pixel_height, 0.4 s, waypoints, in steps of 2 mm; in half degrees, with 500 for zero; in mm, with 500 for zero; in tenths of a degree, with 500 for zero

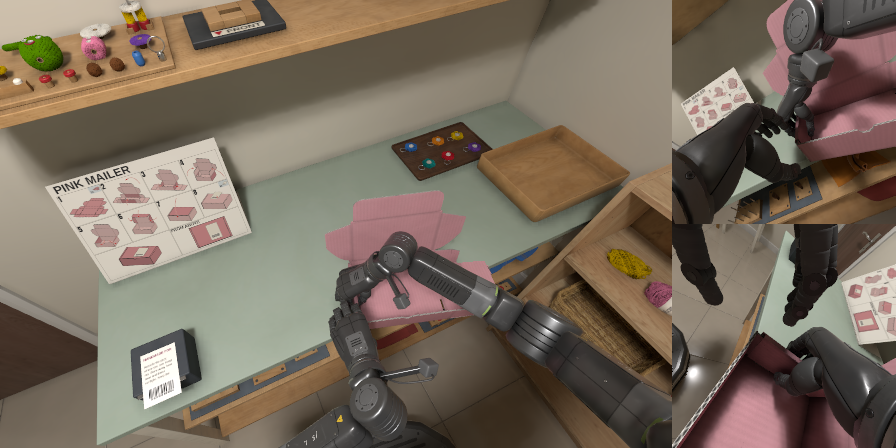R 12 795 334, 3 100 0, -99 3 -16, 6, tips 15 35 124, 21 56 125, 4 56 125, -12 54 122, -28 54 109. L 20 716 243, 1 91 41, 36 37 -85, 60, tips 15 -10 125, 21 -84 125, 4 -85 125, -12 -85 122, -28 -87 109. Base. Camera 1640, -4 80 60, 100 4 0

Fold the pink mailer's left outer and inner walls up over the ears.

R355306423500480500494t502517494i499491497m500497499r500497499l500499500 L367330462500480500499t500500500i500501500m500501500r500500500 B500500500
